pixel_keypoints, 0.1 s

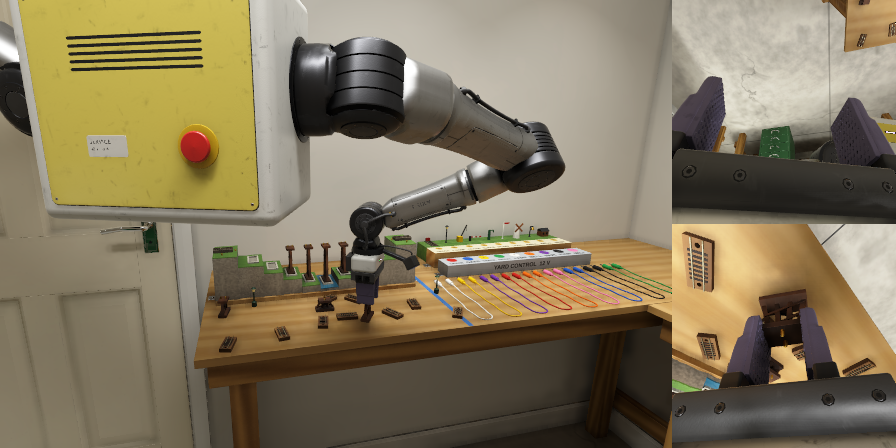R 71 160 900, 0 97 23, -32 22 -92, 29. L -555 -365 844, 0 97 24, 99 4 -16, 94. Base. Camera 444, 0 -97 -24

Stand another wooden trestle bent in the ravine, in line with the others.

R511510523512583508510588538 L230150500263240500215243500 B500500500
